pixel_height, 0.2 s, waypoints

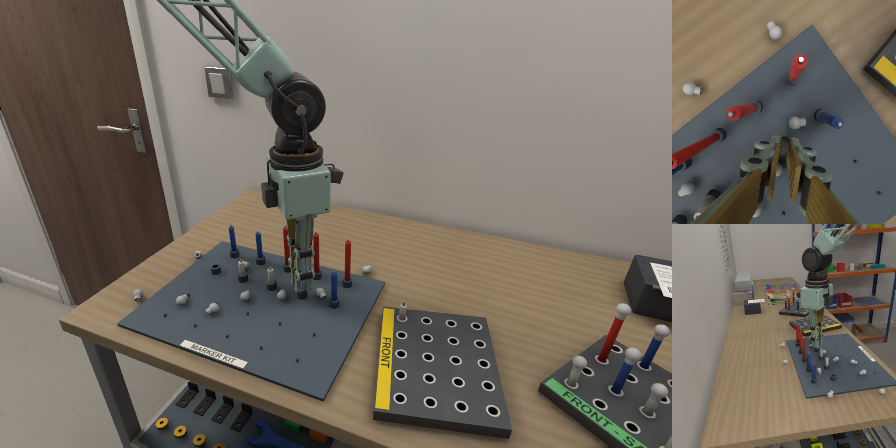R -65 491 670, 0 100 0, 37 0 -93, 10. Base. Camera 547, 0 48 87, 100 -1 0

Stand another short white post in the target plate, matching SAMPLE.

R300275059501499500490 B500500500
